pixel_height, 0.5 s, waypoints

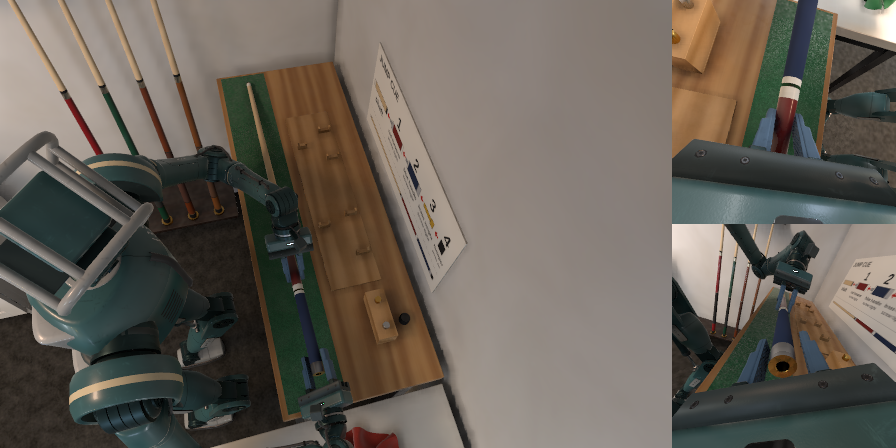R 11 1099 229, -25 10 96, 80 -54 26, 42. L -45 1122 442, 15 81 -56, -97 0 -25, 24. Base. Camera 1217, 5 88 47, 100 -5 0

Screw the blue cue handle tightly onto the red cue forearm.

R314357117521490416500 L294274096500500500477 B500500500
